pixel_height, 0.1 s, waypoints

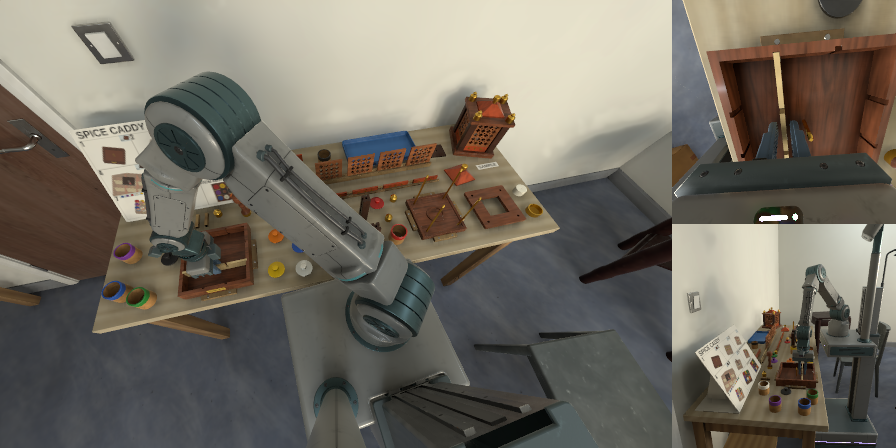R -359 700 255, 0 100 1, -23 -1 97, 17. Base. Head -17 60. Camera 733, 0 87 50, 100 0 0

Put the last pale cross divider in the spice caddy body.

R213264049500500500500 B500500500 E503499
